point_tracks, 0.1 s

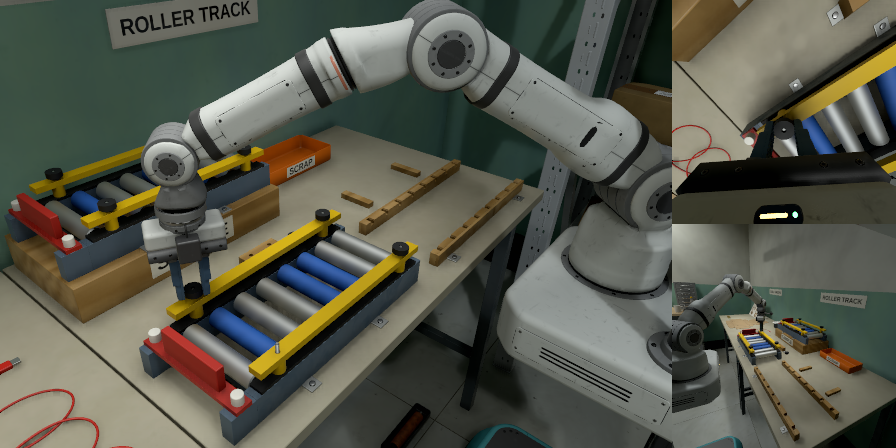R -221 99 809, -2 85 52, 93 -18 33, 27. Base. Camera 622, 2 -85 -52
0: (182.0, 220.5, 0.747)
1: (176.3, 290.3, 0.802)
2: (207.3, 283.7, 0.817)
base: (0.000, 0.000, 0.000)

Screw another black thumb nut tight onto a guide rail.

0: (181.7, 221.1, 0.748)
1: (179.6, 286.5, 0.812)
2: (204.0, 288.7, 0.808)
base: (0.000, 0.000, 0.001)
